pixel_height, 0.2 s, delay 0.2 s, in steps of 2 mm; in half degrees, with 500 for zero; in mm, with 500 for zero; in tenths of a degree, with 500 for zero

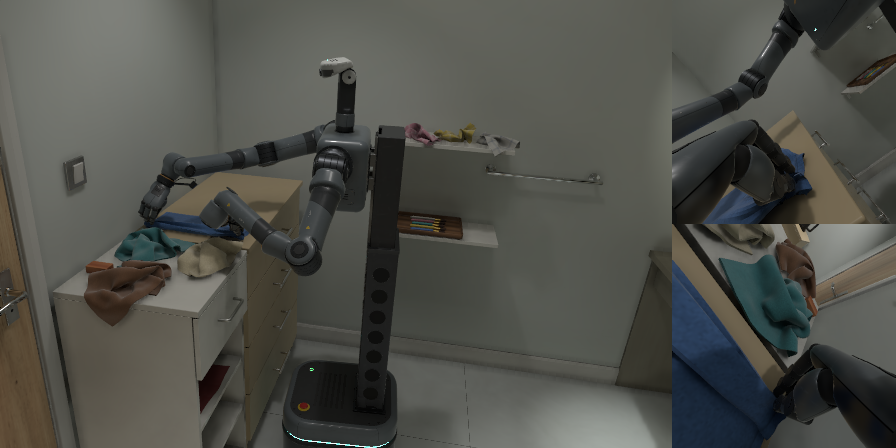R -633 745 1775, -37 90 22, -24 13 -96, 0, tips 17 39 124, 24 54 125, 6 49 126, -13 47 121. L -307 746 1718, 8 88 46, -15 47 -87, 0, tips 15 -35 124, 24 -51 125, 6 -52 126, -13 -48 122. Base. Camera 1735, 2 38 92, 100 -5 0

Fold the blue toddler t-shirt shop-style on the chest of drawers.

R151219494500500500500t502520492i499487495m500492496r500500500 L238230493500500500499t507459479i498525487m500514492r500500500 B500500500
